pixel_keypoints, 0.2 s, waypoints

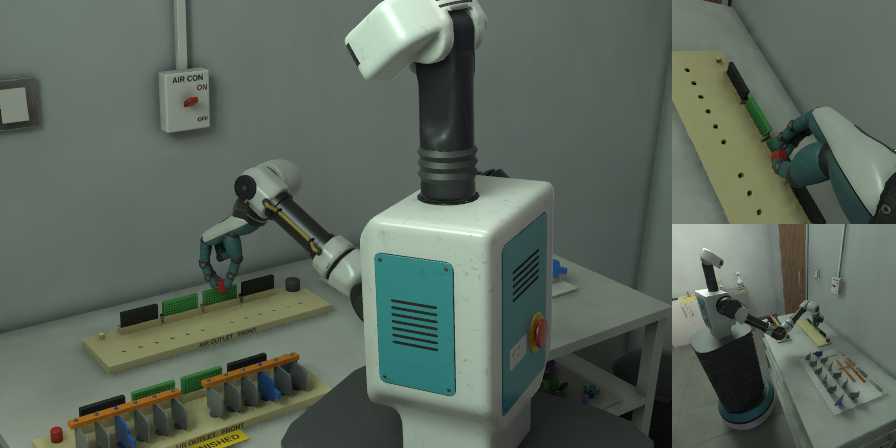R -208 103 1815, -1 96 29, -92 -12 37, 9, tips 15 37 124, 24 60 125, 6 61 125, -10 43 56, -22 42 51. Base. Camera 822, 2 -94 -35

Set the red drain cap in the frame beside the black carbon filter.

R354494484361590486352587485t501511497i499495498m500494498r500499500l501499500 B500500500
